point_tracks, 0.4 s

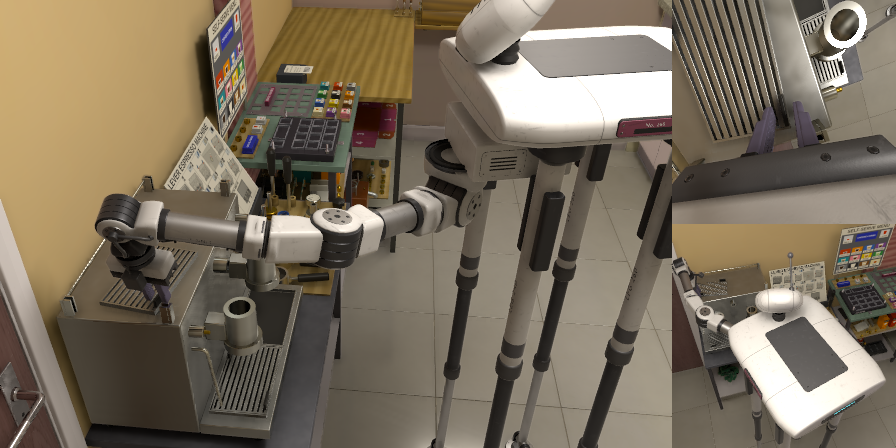R -342 135 1267, 8 65 76, 97 14 -22, 24. Base. Camera 1211, 0 -82 -57
0: (137.2, 255.3, 1.176)
1: (145.8, 291.7, 1.272)
2: (166.7, 295.4, 1.262)
base: (0.000, 0.000, 0.000)

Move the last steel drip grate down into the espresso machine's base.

0: (137.8, 257.4, 1.179)
1: (152.0, 294.6, 1.272)
2: (161.5, 296.3, 1.268)
